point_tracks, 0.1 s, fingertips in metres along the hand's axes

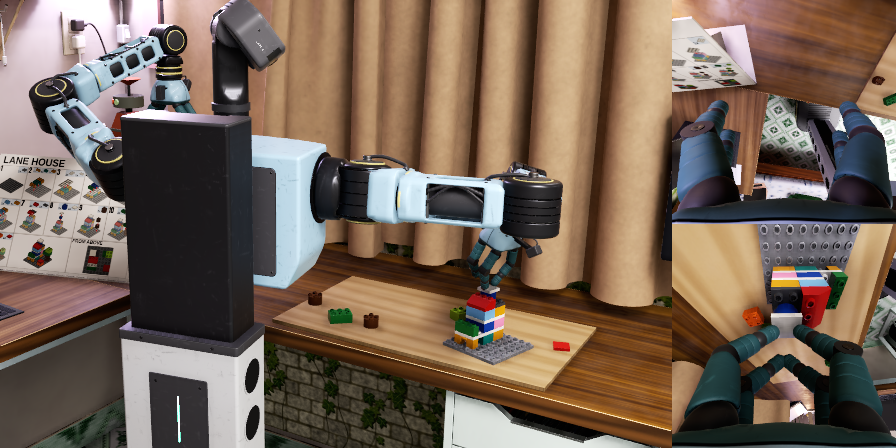R 301 106 1752, -26 84 47, -74 14 -66, 13, tips 19 -12 130, 19 17 131, -19 5 130, -19 -5 129. L -377 -198 1987, -1 96 27, 94 10 -32, 112, tips 19 66 131, 19 -66 131, -19 -66 131, -19 66 131. Base. Camera 1453, 1 -96 -27
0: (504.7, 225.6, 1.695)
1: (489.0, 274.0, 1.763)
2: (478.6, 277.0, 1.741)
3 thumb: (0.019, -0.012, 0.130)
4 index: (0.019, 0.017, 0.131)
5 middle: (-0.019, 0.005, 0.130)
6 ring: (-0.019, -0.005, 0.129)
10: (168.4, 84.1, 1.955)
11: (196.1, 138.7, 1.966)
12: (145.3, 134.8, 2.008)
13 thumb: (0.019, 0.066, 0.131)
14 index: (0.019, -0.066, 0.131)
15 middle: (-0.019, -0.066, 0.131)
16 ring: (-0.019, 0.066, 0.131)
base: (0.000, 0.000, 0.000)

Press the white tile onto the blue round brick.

0: (504.2, 227.5, 1.695)
1: (486.4, 276.0, 1.759)
2: (480.1, 277.9, 1.746)
3 thumb: (0.019, 0.002, 0.123)
4 index: (0.019, -0.009, 0.118)
5 middle: (-0.019, -0.012, 0.118)
6 ring: (-0.019, 0.012, 0.118)
10: (169.3, 83.9, 1.956)
11: (196.9, 138.6, 1.967)
12: (146.1, 134.6, 2.009)
